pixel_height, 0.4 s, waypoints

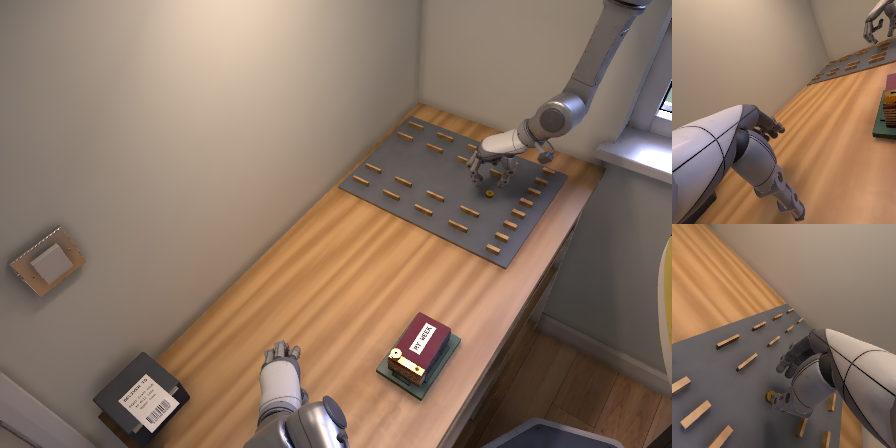R 291 887 889, 0 100 0, -92 0 39, 32, tips 15 27 134, 26 74 135, 7 75 135, -11 44 71. L -143 889 401, 6 94 33, 24 31 -92, 104, tips 9 10 133, 25 -112 135, 6 -113 135, -11 -113 131. Base. Camera 956, -6 75 66, 100 9 0

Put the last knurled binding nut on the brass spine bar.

R491181059500500500501t500500500i500500500r500500500 L298383067 B500500500
